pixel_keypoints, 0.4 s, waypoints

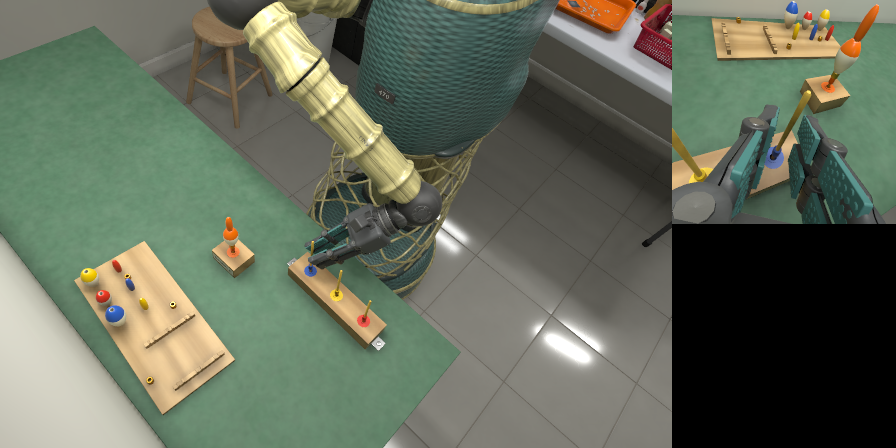R -34 62 955, -85 44 31, -23 -82 53, 22. Base. Camera 1735, 13 -55 -82

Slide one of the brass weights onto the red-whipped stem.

R533472412483530416478503417 B500500500
